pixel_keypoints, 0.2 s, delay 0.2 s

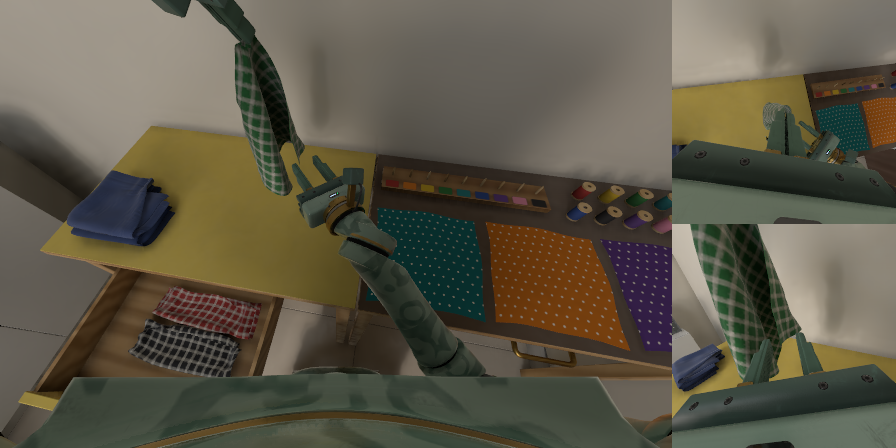R -56 -112 490, -50 -72 48, 87 -43 26, 34. L -123 -254 327, 31 1 95, 85 45 -28, 2. Base. Head 0 58. Camera 1306, 0 -53 -85

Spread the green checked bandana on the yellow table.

R499474506457419506482404505 L312098499410210502400207498 B500500500
